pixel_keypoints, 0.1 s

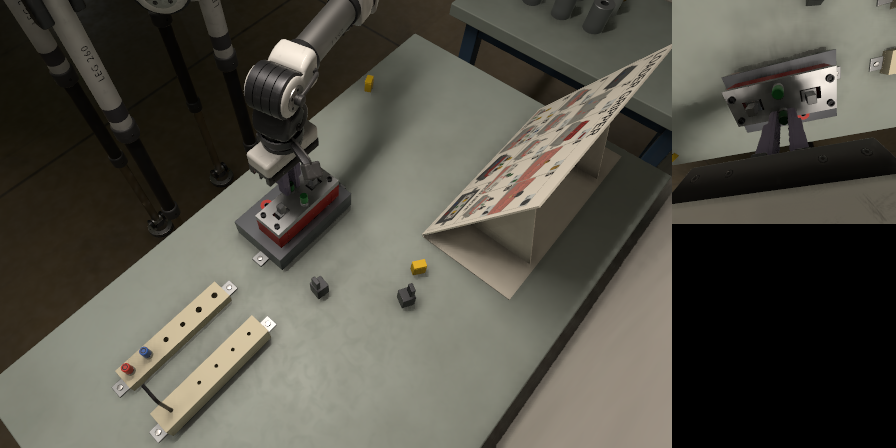R -81 -70 862, 1 50 87, -67 65 -36, 12. Base. Camera 823, -2 -50 -87

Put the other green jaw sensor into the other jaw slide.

R446376506457437503449447508
